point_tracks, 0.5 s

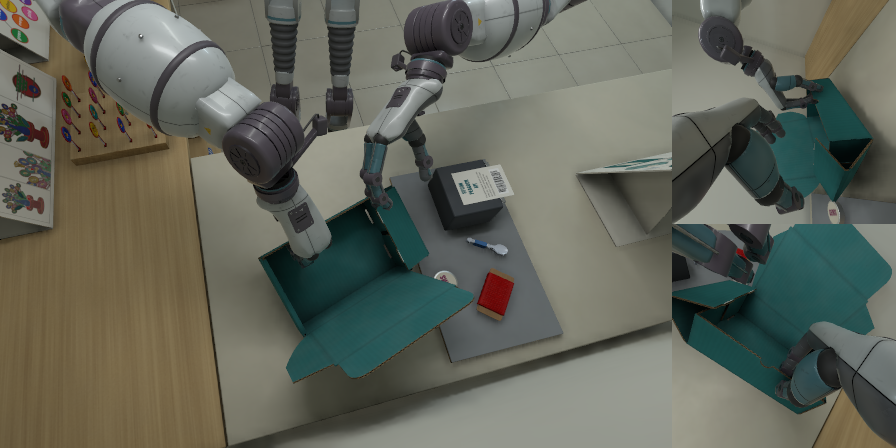R -72 25 741, -25 20 95, 53 85 -4, 0, tips 22 49 153, 30 67 154, 6 67 155. L 115 -69 695, 24 88 41, 76 -44 48, 94, tips 21 -1 153, 30 -115 154, 6 -115 154. Base. Camera 1633, 4 -40 -92
0: (308.3, 223.7, 0.627)
1: (293.4, 232.0, 0.742)
2: (299.0, 241.2, 0.741)
3: (0.022, 0.049, 0.153)
4: (0.030, 0.067, 0.154)
5: (0.006, 0.067, 0.155)
10: (388.7, 114.9, 0.646)
11: (423.3, 171.1, 0.722)
12: (378.2, 196.7, 0.668)
13: (0.021, -0.001, 0.153)
14: (0.030, -0.115, 0.154)
15: (0.006, -0.115, 0.154)
base: (0.000, 0.000, 0.000)

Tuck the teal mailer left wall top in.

0: (291.1, 205.6, 0.671)
1: (287.5, 228.7, 0.783)
2: (293.0, 236.8, 0.778)
3: (0.024, 0.072, 0.144)
4: (0.029, 0.054, 0.149)
5: (0.007, 0.058, 0.151)
10: (405.6, 113.9, 0.641)
11: (421.6, 177.5, 0.717)
12: (385.9, 190.4, 0.676)
13: (0.021, -0.015, 0.153)
14: (0.030, -0.101, 0.154)
15: (0.006, -0.100, 0.154)
